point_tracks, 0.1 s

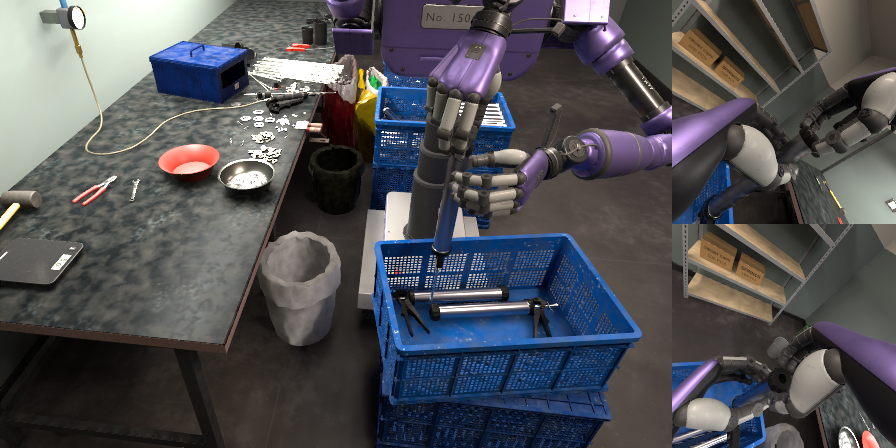R 305 -198 1122, -2 77 64, -58 51 -63, 69, tips 26 34 218, 41 129 219, 11 130 219, -17 71 115, -37 68 104. L 310 -131 1176, -99 -5 11, 12 -62 78, 44, tips 25 -46 217, 36 -116 220, 7 -116 219, -22 -116 213, -48 -115 191. Camera 1635, 0 -79 -62
0: (472.2, 93.1, 1.045)
1: (469.3, 133.2, 1.150)
2: (454.1, 148.0, 1.093)
3: (0.026, 0.034, 0.218)
4: (0.041, 0.129, 0.219)
5: (0.011, 0.130, 0.219)
6: (-0.017, 0.071, 0.115)
7: (-0.037, 0.068, 0.104)
10: (507.4, 172.9, 1.163)
11: (457.1, 164.4, 1.201)
12: (459.3, 178.0, 1.151)
13: (0.025, -0.046, 0.217)
14: (0.036, -0.116, 0.220)
15: (0.007, -0.116, 0.219)
16: (-0.022, -0.116, 0.213)
17: (-0.048, -0.115, 0.191)

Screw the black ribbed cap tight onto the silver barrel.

0: (471.0, 92.8, 1.045)
1: (463.0, 131.5, 1.155)
2: (460.6, 149.4, 1.089)
6: (-0.017, 0.071, 0.116)
10: (507.5, 172.5, 1.163)
11: (457.4, 165.4, 1.195)
12: (459.1, 175.8, 1.157)
13: (0.029, -0.075, 0.209)
14: (0.036, -0.100, 0.215)
15: (0.008, -0.110, 0.217)
16: (-0.021, -0.112, 0.212)
